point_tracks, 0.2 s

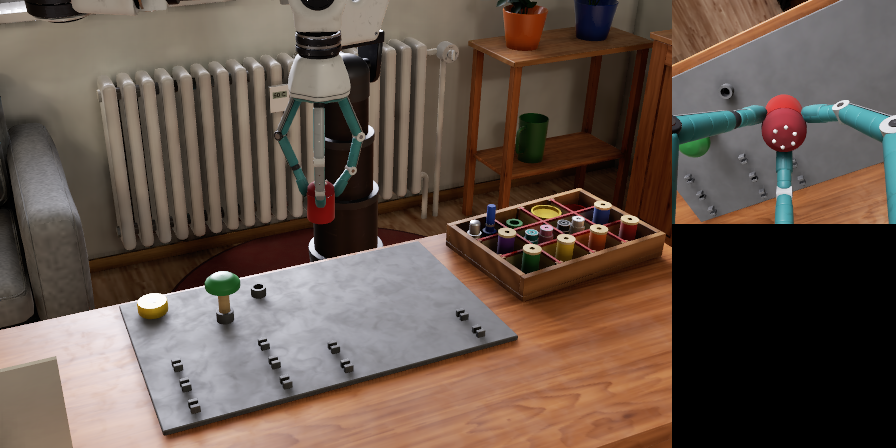R -22 -45 1205, 1 89 46, 87 23 -45, 34, tips 0 -23 199, 20 12 198, -20 12 199. Base. Camera 1534, -1 -89 -46
0: (318.5, 111.7, 1.150)
1: (303.6, 187.6, 1.217)
2: (336.1, 195.6, 1.193)
3: (0.000, -0.023, 0.199)
4: (0.020, 0.012, 0.198)
5: (-0.020, 0.012, 0.199)
base: (0.000, 0.000, 0.000)

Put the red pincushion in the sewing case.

0: (361.6, 107.3, 1.182)
1: (349.5, 182.5, 1.246)
2: (373.3, 188.0, 1.228)
3: (0.000, -0.009, 0.194)
4: (0.000, 0.002, 0.192)
5: (0.001, 0.000, 0.192)
